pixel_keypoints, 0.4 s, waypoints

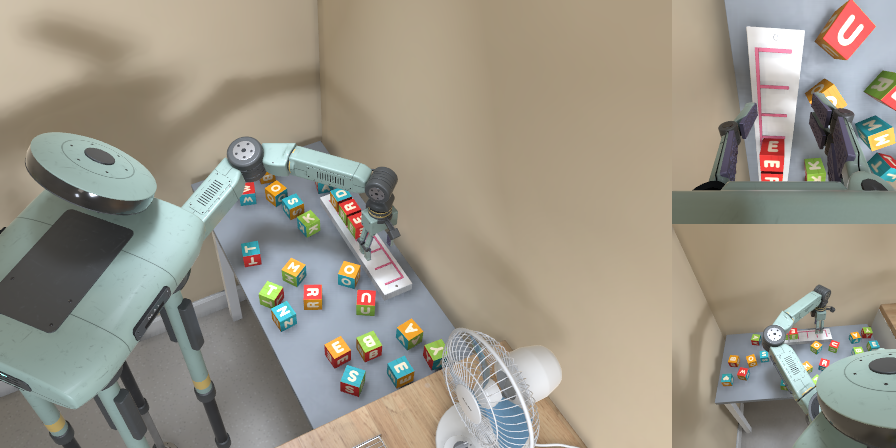R 116 62 1932, 1 65 76, -87 38 -31, 68. Camera 1620, -1 -66 -75

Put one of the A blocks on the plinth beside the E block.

R567558443577588447550612444
